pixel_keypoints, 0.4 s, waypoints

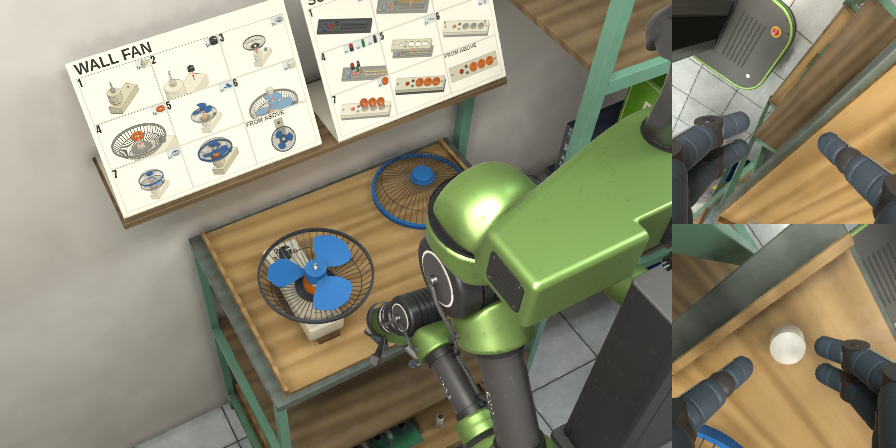R 413 27 1847, 1 64 77, -4 77 -64, 46, tips 0 -32 146, 12 31 146, -12 31 147. L 123 246 1559, 20 54 82, -85 -32 42, 51, tips 0 35 146, 12 -34 147, -12 -34 146. Base. Camera 2354, -1 -64 -77

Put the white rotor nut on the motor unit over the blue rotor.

R682481515672516513675545516t500500499i500500500m500500499 L553646500545675501579698499t500500500i500500500m500500500 B500500500
